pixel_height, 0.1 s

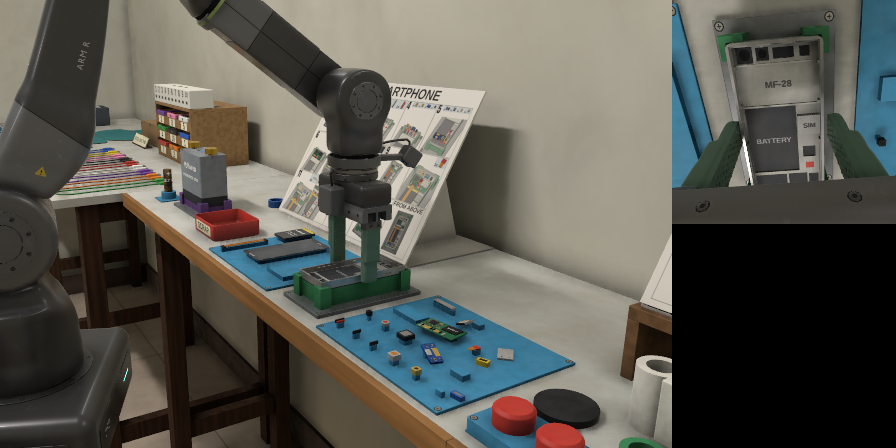R 24 292 845, 0 100 0, 52 0 -85, 67. Camera 333, 0 27 96, 100 0 0

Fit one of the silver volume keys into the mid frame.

R352261044500500500510
